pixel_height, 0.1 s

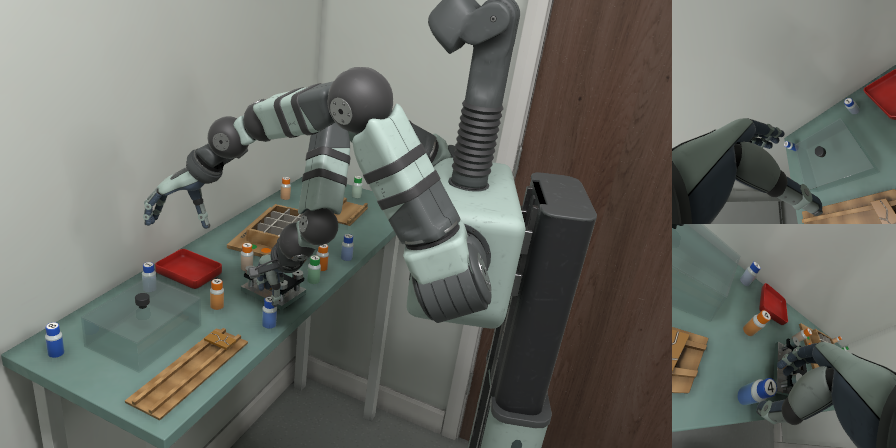R -80 743 1144, -1 100 3, -43 -3 90, 48, tips 13 9 104, 20 69 105, 6 69 105, -8 34 55. L -246 554 1077, 0 100 0, 99 0 -15, 81, tips 13 10 103, 18 -89 104, 3 -89 105, -11 -90 102. Base. Camera 825, 3 45 89, 100 -8 0

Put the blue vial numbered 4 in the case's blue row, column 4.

R269295074500500500487t500509500i500493500m500493500r500500500 L178219271500500500500
